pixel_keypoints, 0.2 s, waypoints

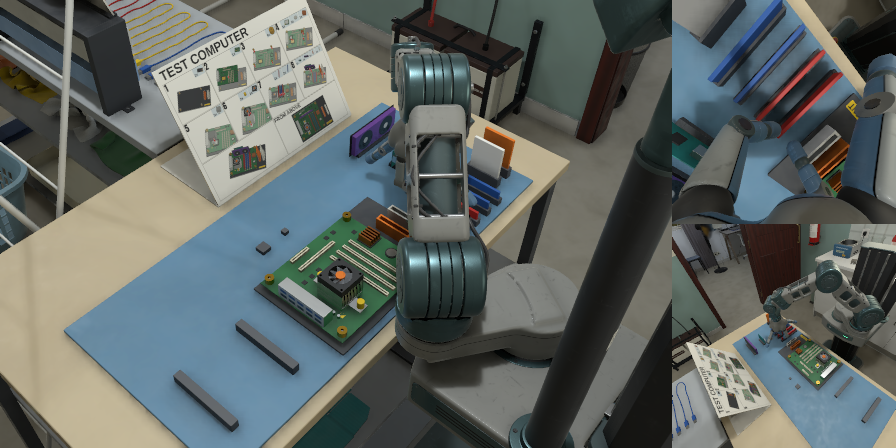R 166 -79 1472, 10 76 65, -66 54 -52, 18, tips 0 -19 157, 124 0 138, 0 18 157, -124 0 138. Base. Camera 1070, 1 -70 -72

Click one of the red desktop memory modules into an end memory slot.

R579370503587435504574452502t500500500i500500500m500500500r499500500 B500500500
